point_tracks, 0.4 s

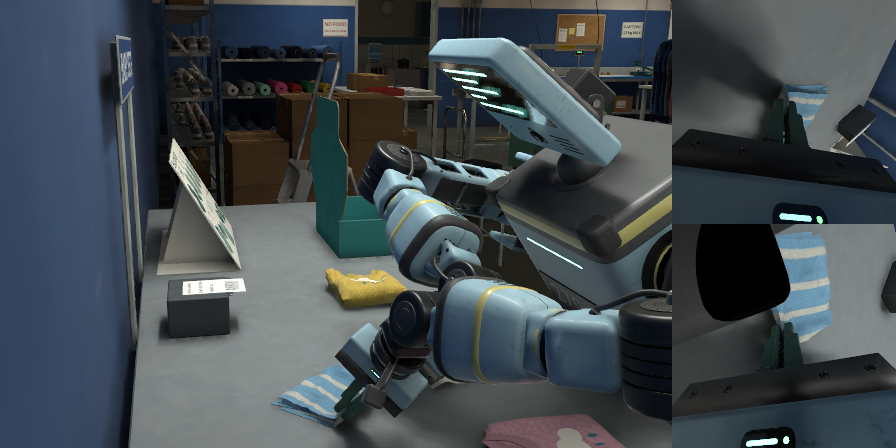R 67 236 1065, -57 70 43, -63 -71 33, 3. L 15 255 996, -46 66 59, -70 -68 21, 4. Base. Camera 515, 0 -97 -24
0: (430.7, 330.2, 1.013)
1: (385.2, 388.0, 1.061)
2: (374.9, 375.7, 1.068)
10: (389.5, 358.5, 0.925)
11: (339.8, 399.9, 0.999)
12: (351.9, 412.5, 0.993)
base: (0.000, 0.000, 0.000)

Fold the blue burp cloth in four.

0: (430.7, 330.3, 1.013)
1: (391.1, 395.2, 1.056)
2: (369.0, 368.7, 1.073)
10: (389.7, 358.1, 0.926)
11: (333.1, 392.9, 1.001)
12: (358.5, 419.1, 0.991)
